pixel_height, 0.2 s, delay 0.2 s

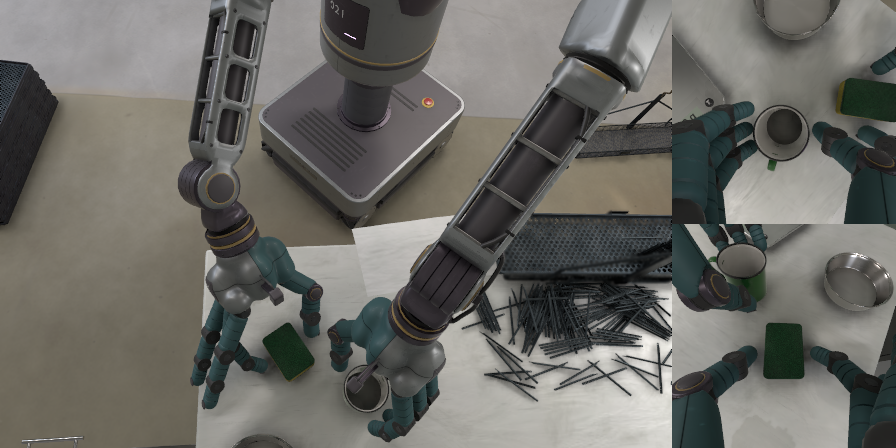R -47 934 167, 33 75 -57, -81 -9 -58, 88, tips 0 -60 232, 37 164 206, 0 57 235, -37 164 207. L 106 913 88, -21 93 -30, -70 8 71, 99, tips 0 63 232, 37 -60 235, 0 -65 235, -37 -60 235. Camera 969, 5 91 41, 100 -6 0

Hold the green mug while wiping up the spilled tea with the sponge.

R283341037500500500499i500500500m500500500r500500500 L365384059500500500506t500505500i500495500m500500499r500495500
